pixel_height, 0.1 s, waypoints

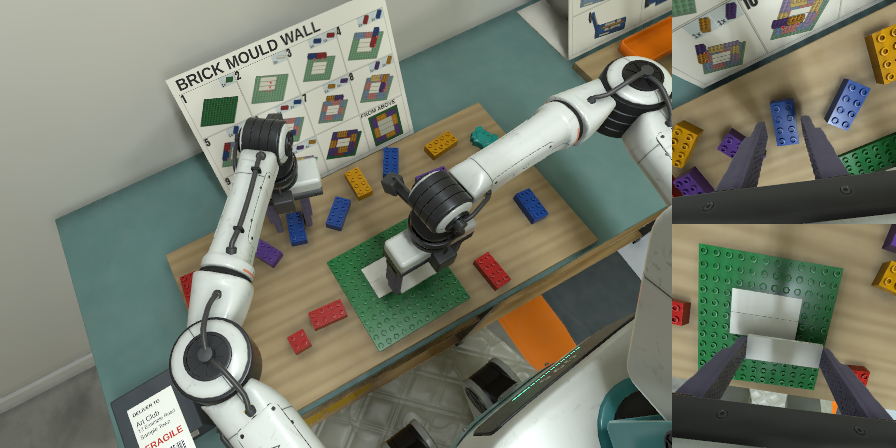R 98 762 263, 1 100 0, 87 -1 50, 95. L -131 774 372, 0 100 0, 98 0 21, 45. Base. Camera 834, -6 90 43, 100 6 0

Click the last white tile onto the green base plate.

R407289051500500501490 L293220060500500500500 B500500500
